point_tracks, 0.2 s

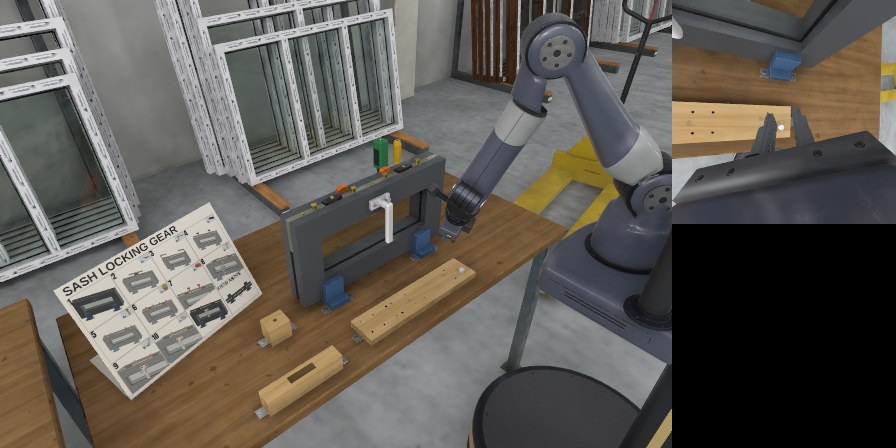R 303 23 1202, 3 39 92, 48 -81 33, 25. Base. Camera 1629, -6 -82 -57
0: (457.0, 213.4, 1.091)
1: (443.6, 238.2, 1.194)
2: (450.2, 224.8, 1.209)
base: (0.000, 0.000, 0.000)

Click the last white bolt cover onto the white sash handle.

0: (458.2, 211.1, 1.105)
1: (446.5, 240.5, 1.200)
2: (454.0, 228.4, 1.217)
